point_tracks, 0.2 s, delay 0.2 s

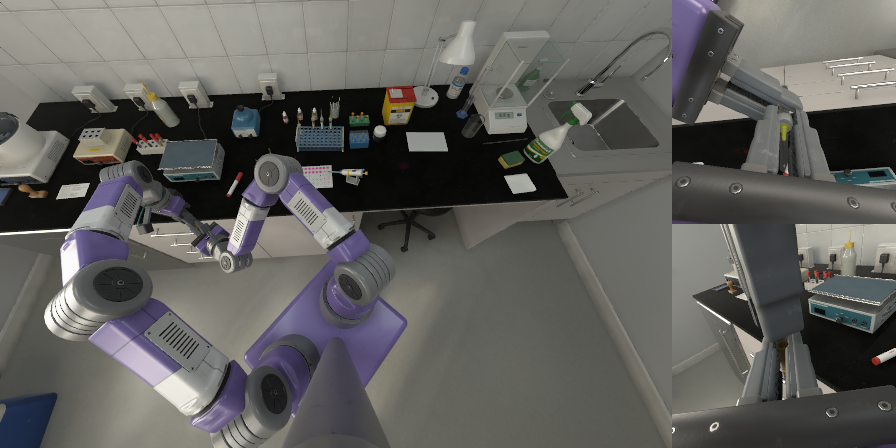R -478 2 755, -80 -48 37, 59 -74 33, 11. L -477 -14 719, 0 41 91, -97 -21 10, 15. Camera 900, 0 -41 -91
0: (214.8, 241.6, 0.711)
1: (189.6, 227.0, 0.750)
2: (196.9, 220.2, 0.760)
10: (159.6, 200.1, 0.610)
11: (181.5, 217.7, 0.721)
12: (191.3, 219.9, 0.718)

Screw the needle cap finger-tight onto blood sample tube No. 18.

0: (217.0, 239.3, 0.714)
1: (191.0, 226.0, 0.751)
2: (195.4, 221.3, 0.758)
10: (159.7, 200.0, 0.610)
11: (185.4, 215.0, 0.725)
12: (187.4, 222.5, 0.714)
